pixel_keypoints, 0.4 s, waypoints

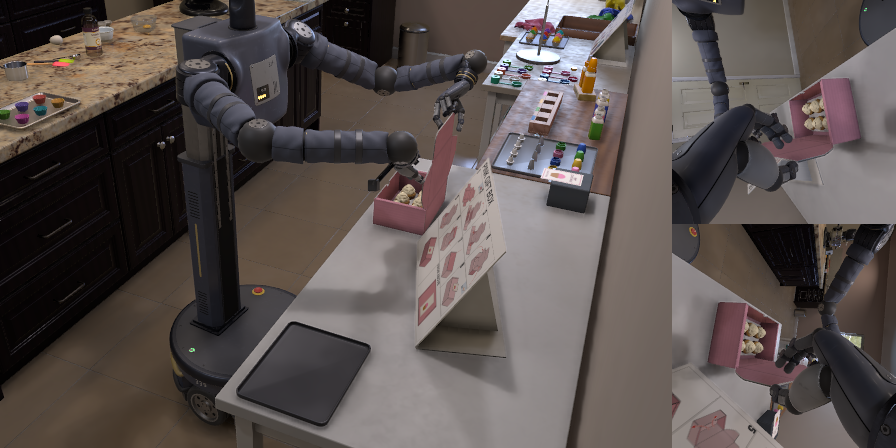R 199 -117 1674, 60 44 66, -48 -47 74, 23, tips 16 29 124, 23 67 125, 6 67 125, -10 40 66, -21 39 59. L 337 -278 1946, 15 96 -23, 97 -10 21, 25, tips 15 -28 123, 23 -68 125, 6 -68 125, -10 -40 66, -21 -39 59. Base. Camera 964, 3 -86 -52

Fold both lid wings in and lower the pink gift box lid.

R559402513588443515581434511t500505500i501497500m500497501r500500501l501500500 L609315497623372496611372497t500502500i500506500m500505500r499500500l501500501 B500500500
